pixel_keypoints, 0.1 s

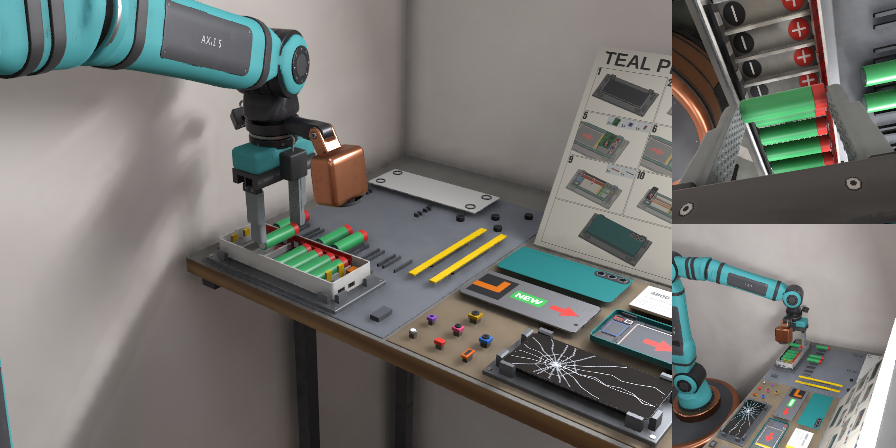R -79 1 1136, 2 91 41, 66 -32 68, 64. Camera 1337, -2 -91 -41

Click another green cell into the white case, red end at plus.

R437378501422516503461489498
